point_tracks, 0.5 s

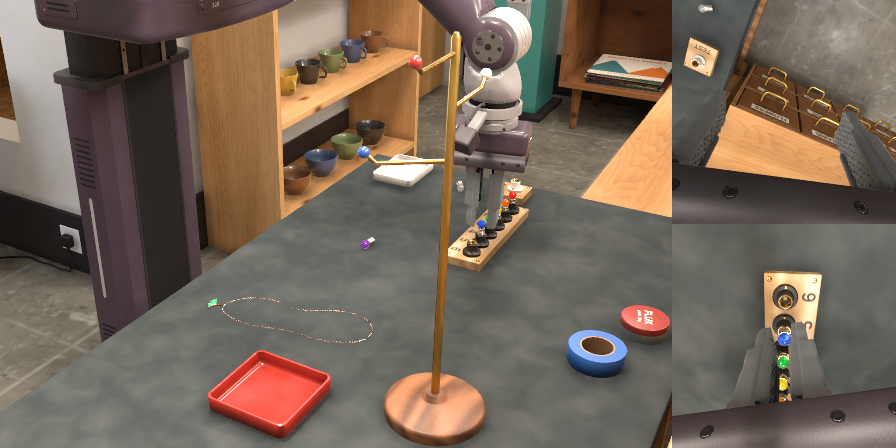R 185 -12 1062, 0 89 45, -95 -14 28, 15. L 274 -284 1272, 0 90 44, 26 -43 87, 94. Camera 526, -1 -89 -45
0: (489.4, 124.2, 1.008)
1: (495.5, 215.7, 1.058)
2: (468.0, 211.9, 1.067)
10: (523.6, -47.0, 1.219)
11: (518.4, 26.8, 1.322)
12: (513.0, 44.6, 1.223)

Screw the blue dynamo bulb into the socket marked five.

0: (489.1, 127.9, 1.010)
1: (489.5, 212.9, 1.076)
2: (473.4, 221.7, 1.054)
10: (523.7, -46.9, 1.219)
11: (518.5, 26.8, 1.322)
12: (513.1, 44.7, 1.223)
